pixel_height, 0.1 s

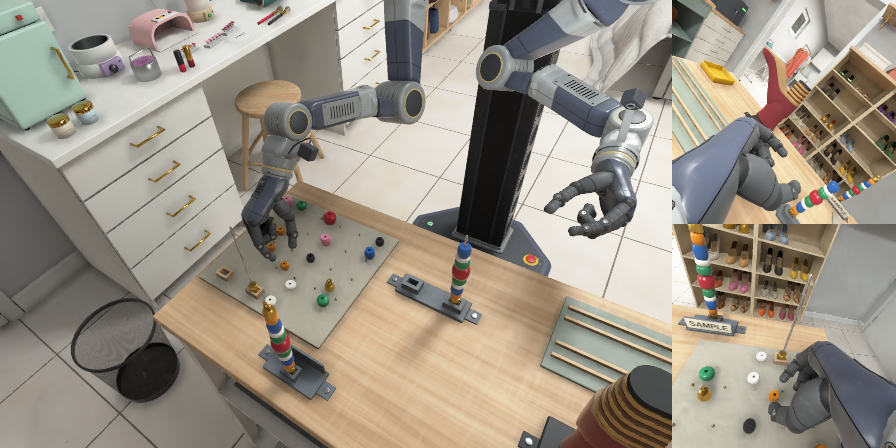R -161 595 535, 23 93 -30, -80 1 -60, 17, tips 15 24 124, 16 69 126, 7 43 74, -10 40 66, -21 39 60. L 301 480 456, -93 18 -32, -32 0 95, 21, tips 15 -21 125, 15 -72 125, 6 -44 74, -10 -40 66, -22 -39 60. Base. Camera 652, -7 71 70, 100 9 0

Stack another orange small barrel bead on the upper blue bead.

R280248056500500500499t500500500i500501500m500500500r500500500l500500500 L565217172500500500501t500500500i500500500m500500499l500500500 B500500500
